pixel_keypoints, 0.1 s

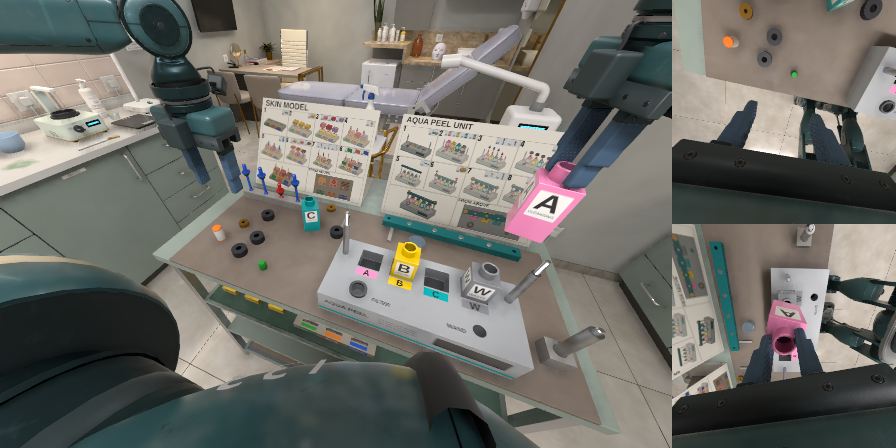R 282 -66 270, 0 74 68, -12 67 -73, 27. L -209 -77 400, -1 73 68, 93 26 -26, 64. Base. Camera 479, 0 -73 -68

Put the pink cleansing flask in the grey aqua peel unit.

R740242597665404557680427587 L354324499402441499365427499 B500500500
